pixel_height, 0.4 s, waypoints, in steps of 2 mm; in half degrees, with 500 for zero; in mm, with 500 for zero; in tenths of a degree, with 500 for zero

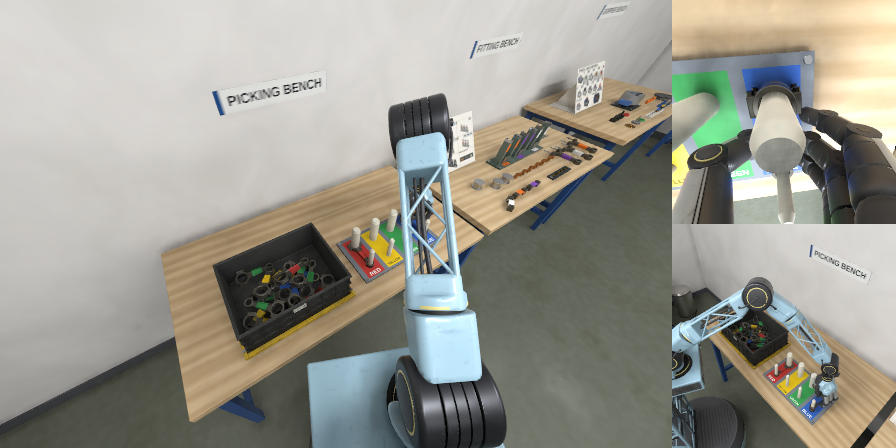R 366 830 796, 11 99 -1, 91 -10 41, 19, tips 0 -30 175, 30 28 178, 0 13 177, -30 15 175. Base. Camera 1669, 0 74 68, 100 0 0

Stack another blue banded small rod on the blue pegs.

R414219416500500500504t500497500i500503500m500501500r500502501 B500500500
